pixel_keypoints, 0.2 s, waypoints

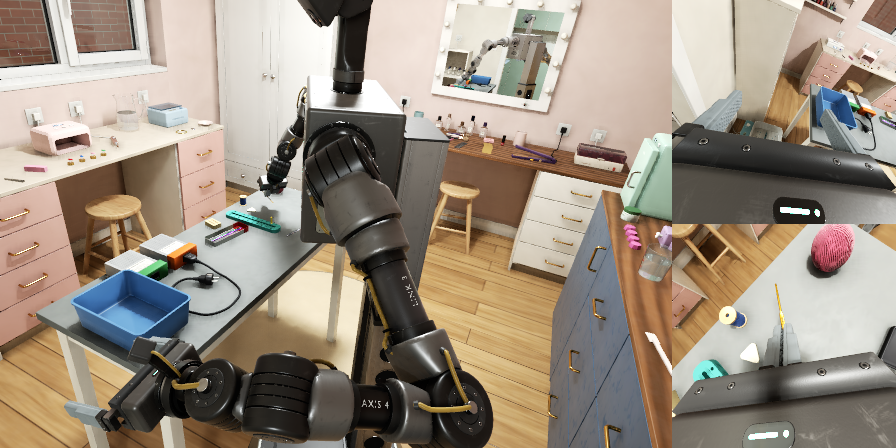R -292 -130 1803, -36 42 83, 87 -15 46, 2. L -320 215 604, -90 3 44, 37 -48 79, 110. Base. Camera 811, 8 -88 -46

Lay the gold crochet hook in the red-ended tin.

R432435487427455493429456489 L337739500310675500238779500 B500500500
